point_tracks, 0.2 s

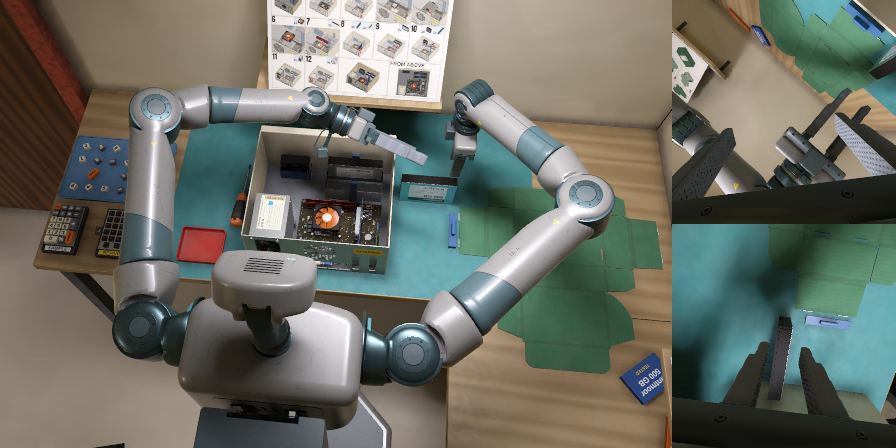R 301 -151 1602, 1 46 89, -10 89 -45, 40. L 180 -159 1450, 91 39 16, -6 -24 97, 128. Base. Camera 2401, -1 -45 -89
0: (462.5, 135.7, 1.496)
1: (454.5, 153.3, 1.616)
2: (454.2, 173.2, 1.589)
10: (366.6, 131.7, 1.431)
11: (408.1, 149.4, 1.522)
12: (420.0, 158.2, 1.379)
base: (0.000, 0.000, 0.000)

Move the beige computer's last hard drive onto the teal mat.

0: (462.3, 135.7, 1.495)
1: (454.4, 153.3, 1.616)
2: (454.1, 173.2, 1.589)
10: (365.7, 140.1, 1.438)
11: (402.4, 160.1, 1.537)
12: (409.0, 182.9, 1.404)
